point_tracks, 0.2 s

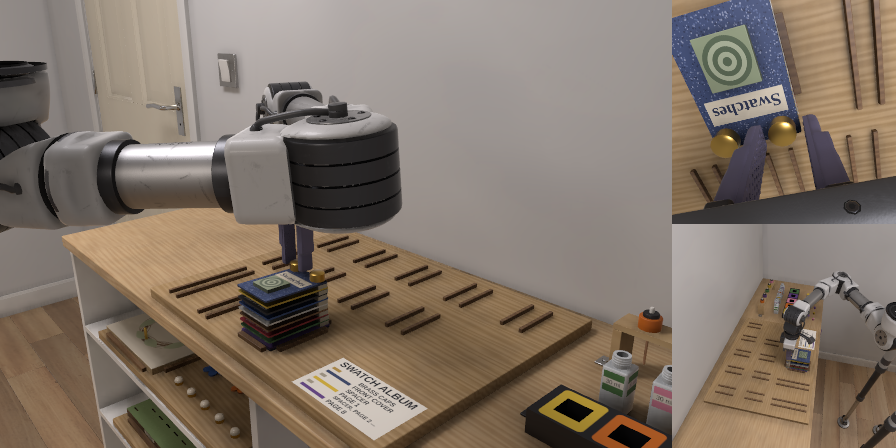R -58 51 910, 3 95 32, -62 -23 75, 31. Base. Camera 448, -2 -95 -32
0: (292.1, 179.1, 0.872)
1: (306.1, 262.5, 0.891)
2: (286.3, 252.9, 0.930)
base: (0.000, 0.000, 0.000)

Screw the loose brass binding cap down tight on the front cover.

0: (292.1, 179.2, 0.872)
1: (311.8, 259.6, 0.901)
2: (280.5, 255.6, 0.920)
